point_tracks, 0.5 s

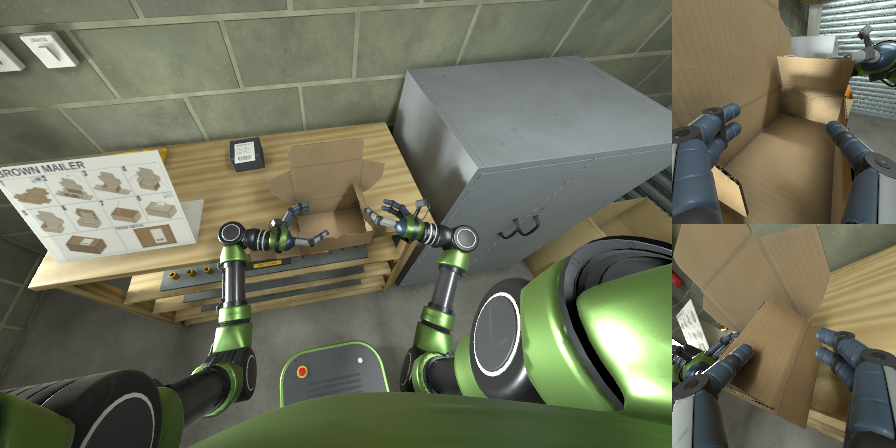R 129 -47 712, -68 -48 55, 71 -24 66, 70, tips 0 -44 145, 12 43 147, -12 43 146. L -68 -12 732, 82 -45 35, 57 73 -39, 94, tips 0 56 145, 12 -55 147, -12 -56 147. Base. Head -10 57. Camera 694, 0 -55 -84
0: (411.6, 227.0, 0.646)
1: (368.4, 210.4, 0.682)
2: (385.9, 204.7, 0.742)
3: (0.000, -0.044, 0.145)
4: (0.012, 0.043, 0.147)
5: (-0.012, 0.043, 0.146)
10: (278.2, 237.4, 0.689)
11: (323.2, 232.9, 0.710)
12: (303.7, 206.4, 0.754)
13: (0.000, 0.056, 0.145)
14: (0.012, -0.055, 0.147)
15: (-0.012, -0.056, 0.147)
base: (0.000, 0.000, 0.000)
head: (-0.171, 0.989)

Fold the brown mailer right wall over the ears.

0: (397.0, 217.1, 0.689)
1: (356.0, 211.2, 0.741)
2: (373.2, 212.1, 0.805)
3: (0.000, -0.045, 0.146)
5: (-0.012, 0.043, 0.147)
10: (279.0, 238.8, 0.698)
11: (323.5, 233.9, 0.716)
12: (303.9, 207.2, 0.760)
13: (0.000, 0.057, 0.146)
14: (0.012, -0.056, 0.146)
15: (-0.012, -0.055, 0.147)
